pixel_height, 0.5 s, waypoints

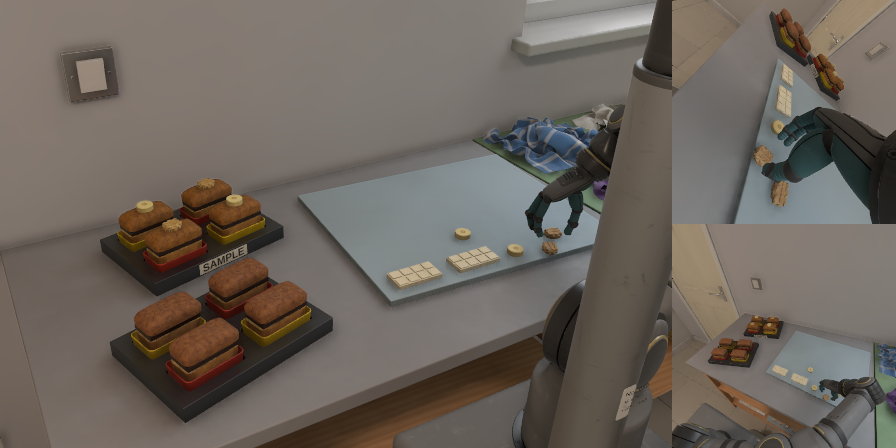R 386 638 1066, 0 100 0, -100 0 -6, 38, tips 13 14 105, 17 64 105, 3 64 106. Base. Camera 693, 0 51 86, 100 -1 0

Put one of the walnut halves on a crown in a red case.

R550239034500500500499t500500500i500499500m500500500 B500500500
